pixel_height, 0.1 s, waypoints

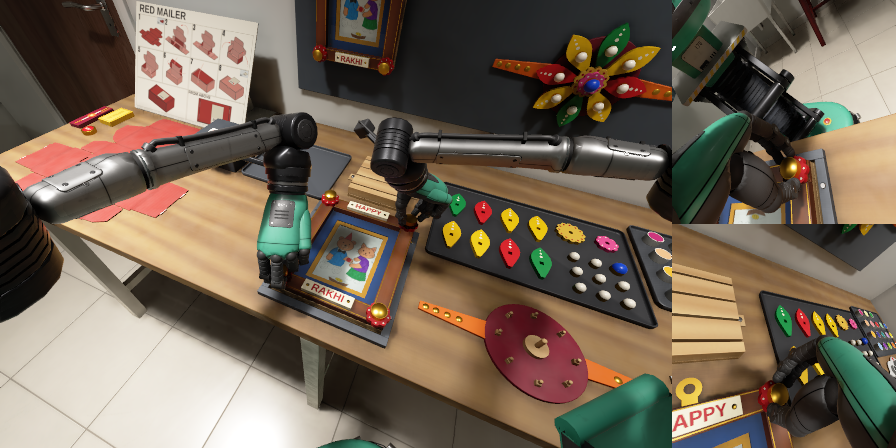R 175 412 410, 0 100 0, 89 0 45, 24, tips 15 25 124, 24 63 125, 7 65 125, -10 43 56, -22 42 51. L -75 412 276, 1 100 0, 6 0 100, 23, tips 15 -26 124, 24 -65 126, 6 -64 125, -10 -43 56, -22 -42 51. Base. Head -19 39. Camera 472, 4 73 68, 100 -5 0

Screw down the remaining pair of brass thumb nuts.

R411216060500475500506t500497500i500506500m500504500r500499501l501499501 L278268060500476500507t500504500i499495500m500495500r500501501l501501501 B500500500
